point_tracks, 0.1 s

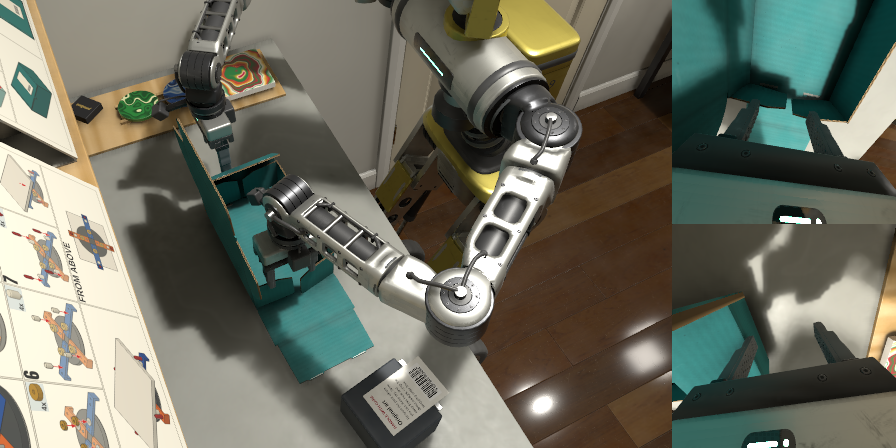R -235 -143 1237, -2 57 82, -47 -73 50, 80. L -79 83 1090, -5 57 82, 88 -36 30, 66. Base. Camera 1037, 2 -56 -83
0: (206.8, 107.1, 1.138)
1: (225.8, 168.1, 1.212)
2: (206.9, 134.1, 1.262)
10: (288.7, 232.8, 0.991)
11: (311.7, 261.5, 1.103)
12: (267.3, 280.4, 1.077)
base: (0.000, 0.000, 0.000)

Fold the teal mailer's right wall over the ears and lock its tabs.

0: (209.5, 100.0, 1.139)
1: (226.0, 166.4, 1.194)
2: (208.2, 137.1, 1.255)
10: (288.8, 239.0, 1.004)
11: (313.8, 265.9, 1.116)
12: (268.6, 285.9, 1.091)
